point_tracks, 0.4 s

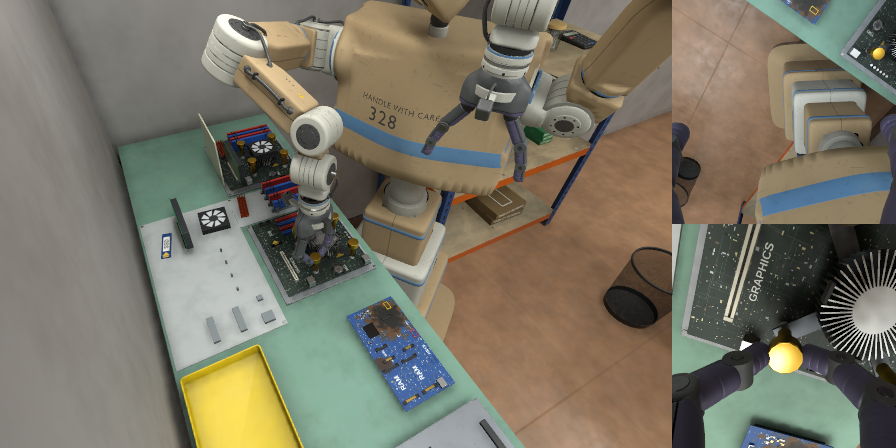R -46 71 854, -3 71 71, 68 -50 53, 17, tips 0 -16 144, 0 17 145. L 220 -103 631, -3 70 71, -89 -34 30, 126, tips 0 75 146, 0 -74 147. Base. Camera 719, 3 -70 -71
0: (313.5, 215.7, 0.769)
1: (308.1, 259.9, 0.844)
2: (320.0, 250.8, 0.864)
3: (0.000, -0.016, 0.144)
4: (0.000, 0.017, 0.145)
10: (495.4, 88.4, 0.545)
11: (428.0, 146.3, 0.652)
12: (518.3, 172.5, 0.609)
13: (0.000, 0.075, 0.146)
14: (0.000, -0.074, 0.147)
base: (0.000, 0.000, 0.000)

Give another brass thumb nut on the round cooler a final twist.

0: (313.7, 215.1, 0.768)
1: (310.3, 257.2, 0.848)
2: (318.3, 252.4, 0.858)
3: (0.000, 0.023, 0.116)
4: (0.000, -0.037, 0.098)
10: (495.5, 88.4, 0.545)
11: (428.0, 146.2, 0.652)
12: (518.3, 172.5, 0.609)
